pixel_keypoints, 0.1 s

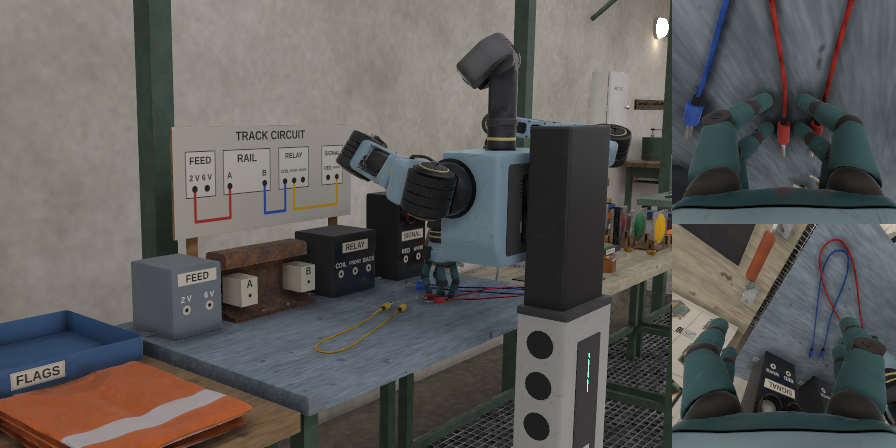R 433 -55 2098, 0 99 15, -12 15 -98, 112, tips 19 -66 131, 19 66 131, -19 66 131, -19 -66 131. L 264 175 1925, 0 99 15, 39 13 -91, 24, tips 19 20 131, 19 -20 131, -19 -20 131, -19 20 131. Base. Camera 467, 0 -99 -14

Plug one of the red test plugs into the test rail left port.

R656404500t500500500i500500500m500500500r500500500 L603533500608605498597598502t500500500i500499500m500499500r500502500
